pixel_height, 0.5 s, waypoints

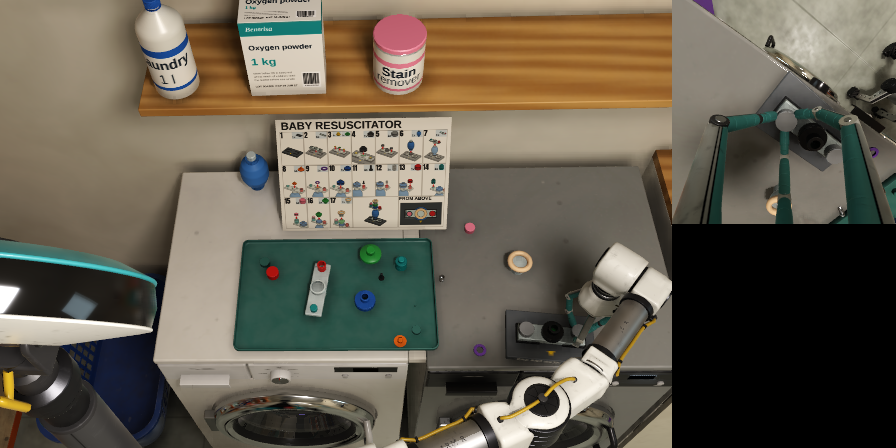R 493 1510 665, -1 100 0, -100 -1 -5, 27, tips 0 -18 199, 20 12 199, -16 10 199. Base. Camera 1564, -3 84 54, 100 4 0

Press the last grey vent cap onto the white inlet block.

R580331052500547500485t501516495i472484489m523489491 B500501500
